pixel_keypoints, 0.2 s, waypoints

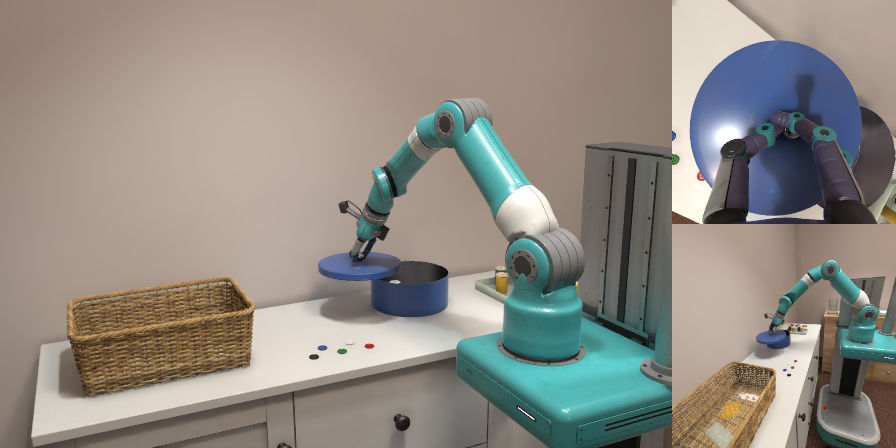R 49 78 1566, -30 75 59, 50 -41 76, 0, tips 0 -6 120, 10 -5 118, -10 20 123. Camera 593, -3 -97 -23

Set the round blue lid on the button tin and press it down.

R550488512533546513536541512t500521486i500490493m500473488
